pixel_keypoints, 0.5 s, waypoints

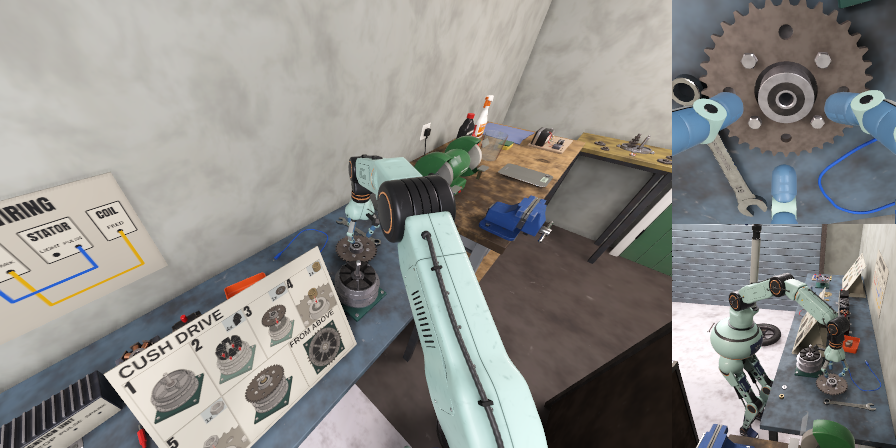R 77 35 887, 0 78 63, -100 -2 2, 58, tips 0 -37 146, 32 19 147, -32 19 147. Base. Camera 1534, 0 -78 -63

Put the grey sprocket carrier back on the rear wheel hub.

R522489534532527532508527532t500500500i500500500m500500500 B500500500
